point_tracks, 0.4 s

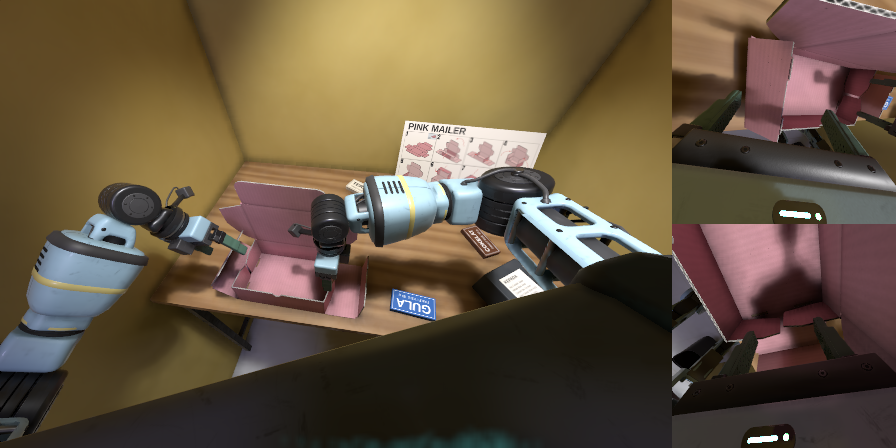R -13 123 579, 0 64 77, 17 -76 63, 77. L -278 64 556, 39 48 79, 91 -6 -41, 110. Base. Camera 607, 0 -65 -76
0: (329.0, 244.3, 0.487)
1: (326.3, 288.2, 0.549)
2: (333.1, 254.7, 0.610)
10: (177.3, 226.0, 0.461)
11: (242.2, 248.3, 0.529)
12: (205.2, 249.1, 0.582)
base: (0.000, 0.000, 0.000)

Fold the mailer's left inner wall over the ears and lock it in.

0: (329.1, 246.0, 0.496)
1: (326.5, 289.4, 0.557)
2: (333.1, 256.4, 0.618)
10: (176.5, 226.0, 0.466)
11: (241.7, 246.2, 0.535)
12: (204.1, 250.5, 0.585)
base: (0.000, 0.000, -0.001)
